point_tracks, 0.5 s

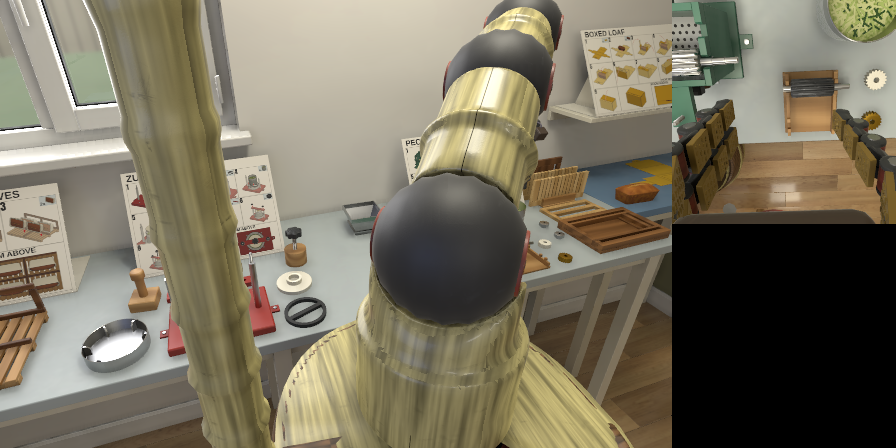R 464 -104 1129, 3 88 48, 95 -17 25, 86. Base. Camera 690, -4 -88 -48
0: (514.7, 141.3, 1.072)
1: (490.0, 187.3, 1.116)
2: (523.4, 181.6, 1.142)
base: (0.000, 0.000, 0.000)

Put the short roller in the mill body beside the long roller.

0: (527.7, 176.6, 1.118)
1: (503.8, 219.6, 1.163)
2: (535.6, 213.1, 1.188)
